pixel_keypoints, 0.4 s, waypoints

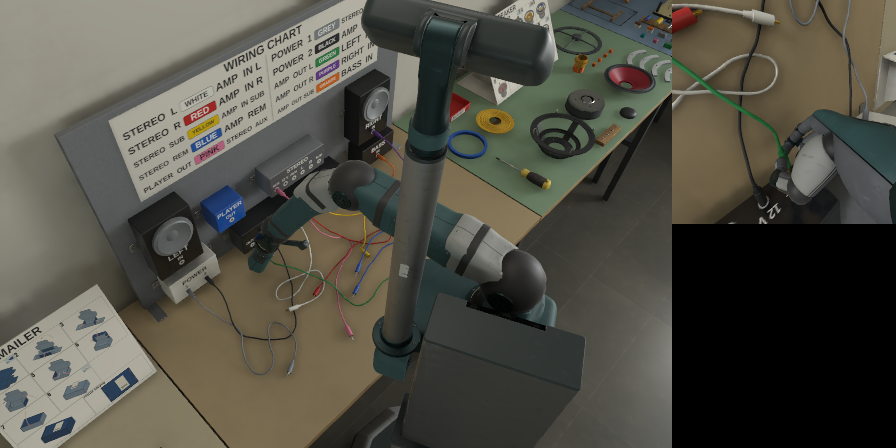R -206 84 1596, -6 -15 99, -54 83 10, 0, tips 18 35 106, 19 56 108, 6 45 63. Base. Camera 1326, 0 -64 -77

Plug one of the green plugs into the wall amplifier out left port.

R422554502427536502423545502t501504498i501495497m500500500 B500500501
